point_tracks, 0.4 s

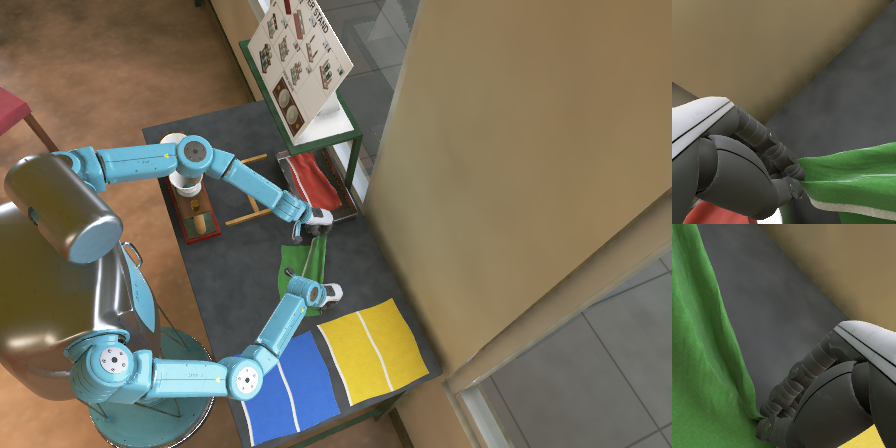R -35 238 1571, -19 52 83, 90 -24 36, 0, tips 14 28 123, 20 41 122, 4 41 122. L -53 28 1629, -10 49 87, -92 29 -28, 0, tips 14 -44 122, 22 -54 125, 3 -53 124. Base. Camera 1500, 10 -50 -86
0: (330.9, 285.6, 1.472)
1: (320.3, 303.5, 1.568)
2: (326.4, 301.5, 1.575)
3: (0.014, 0.028, 0.123)
4: (0.020, 0.041, 0.122)
5: (0.004, 0.041, 0.122)
10: (321.0, 212.5, 1.525)
11: (314.8, 233.0, 1.626)
12: (320.8, 231.1, 1.631)
13: (0.014, -0.044, 0.122)
14: (0.022, -0.054, 0.125)
15: (0.003, -0.053, 0.124)
base: (0.000, 0.000, 0.000)

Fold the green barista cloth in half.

0: (330.9, 285.6, 1.471)
1: (320.4, 303.5, 1.567)
2: (326.4, 301.5, 1.575)
3: (0.018, 0.053, 0.115)
4: (0.018, 0.028, 0.115)
5: (0.005, 0.037, 0.120)
10: (316.9, 216.6, 1.537)
11: (311.0, 236.7, 1.639)
12: (317.0, 234.8, 1.644)
13: (0.018, -0.066, 0.111)
14: (0.020, -0.038, 0.117)
15: (0.004, -0.046, 0.121)
base: (0.000, 0.000, 0.001)
